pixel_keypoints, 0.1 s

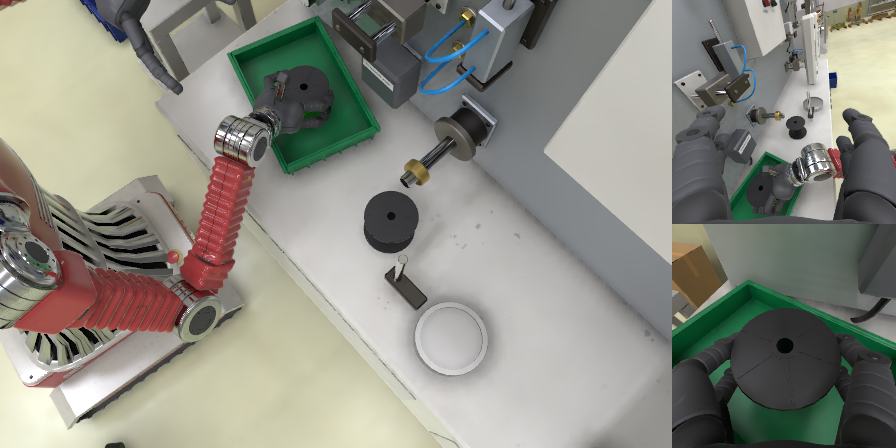R -62 -264 1133, 41 -52 74, 88 45 -17, 82, tips 18 -51 146, 18 47 146, -18 48 146, -18 -44 146. L -193 -260 790, 85 52 9, -52 85 2, 126, tips 18 74 147, 18 -74 147, -18 -74 147, -18 74 147. Camera 1057, -4 -30 -95

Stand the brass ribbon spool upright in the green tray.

R438338501450292500487318502t500524498i500465494m500462493r500534493 L287153500336289500389156500
